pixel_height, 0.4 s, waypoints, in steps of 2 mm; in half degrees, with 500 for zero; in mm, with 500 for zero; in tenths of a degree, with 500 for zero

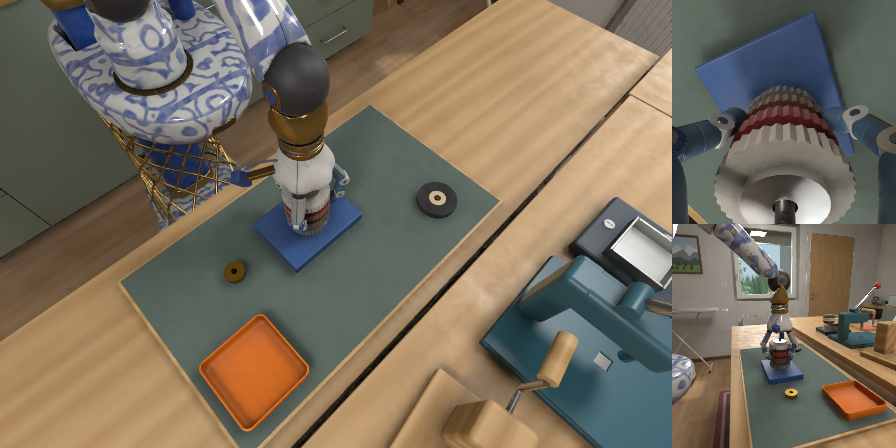R -37 530 328, 0 100 0, 15 0 99, 67, tips 0 -41 146, 36 21 146, -36 21 146. Base. Camera 1411, 2 88 48, 100 -2 0

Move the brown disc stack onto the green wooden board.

R305188463500500500485t500513497i483489495m518490495
